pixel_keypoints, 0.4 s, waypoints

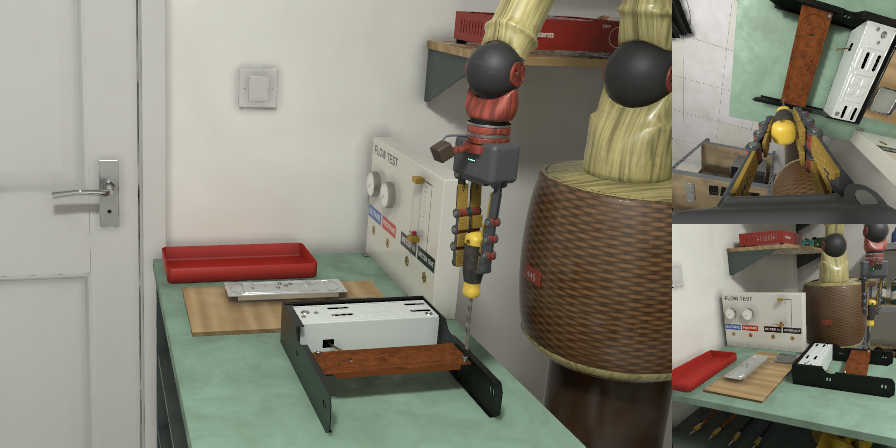R 211 48 1289, -5 96 28, -51 -27 82, 31. Camera 620, 5 -96 -27

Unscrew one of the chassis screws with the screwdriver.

R645425498646547501629535496
